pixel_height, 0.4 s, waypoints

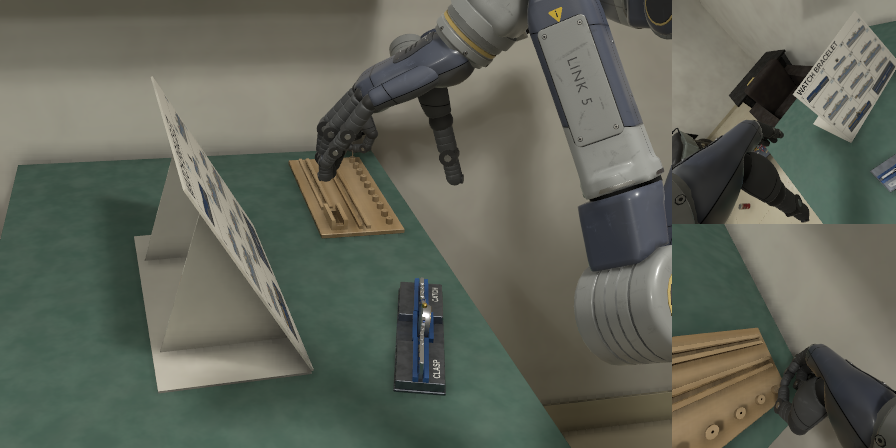R 56 650 1646, 2 100 3, -74 0 68, 0, tips 18 39 106, 20 51 107, 6 44 71, -10 40 63, -21 39 57. L 65 334 812, 0 100 0, 99 0 -16, 96, tips 15 12 123, 21 -106 124, 4 -106 125, -13 -107 122, -28 -104 102. Base. Camera 676, 1 44 90, 100 -3 0

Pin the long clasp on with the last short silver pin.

R353142045500500500500t500503498i500497498m500500498r500501498l500501499 L392167341500500500500 B500500500
